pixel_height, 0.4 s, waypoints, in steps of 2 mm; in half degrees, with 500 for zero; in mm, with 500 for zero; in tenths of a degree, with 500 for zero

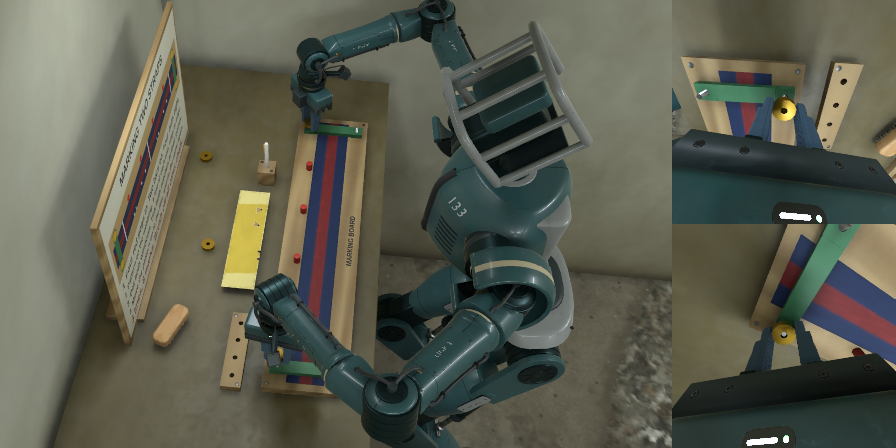R 6 1413 1450, 0 100 0, 58 0 -81, 29. L -45 1392 783, 1 100 0, -97 1 24, 28. Base. Camera 2262, 4 78 62, 100 -5 0

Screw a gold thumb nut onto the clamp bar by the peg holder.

R309120425500555499472 L276355432500500500472 B500500500
